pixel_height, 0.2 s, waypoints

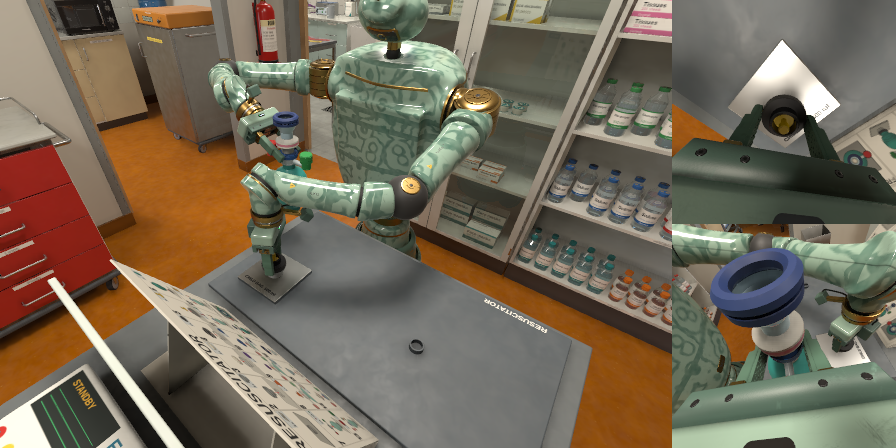R -112 362 759, 69 50 -52, -61 0 -80, 45. L -140 561 587, -1 100 0, -12 0 -99, 58. Base. Camera 625, 1 61 79, 100 -2 0

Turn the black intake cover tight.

R287152264500500500493 L273260064499557499499 B500500500
